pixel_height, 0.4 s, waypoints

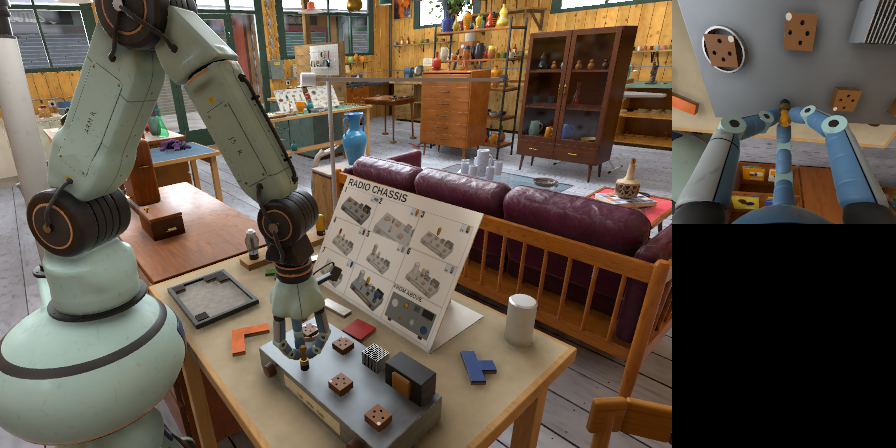R -85 471 574, -1 100 0, 25 1 -97, 9, tips 0 -12 147, 13 7 147, -9 5 146. Base. Camera 565, -2 38 92, 100 5 0

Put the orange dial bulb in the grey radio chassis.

R302347094499604500491t501512494i486487491m507495496 B500500500
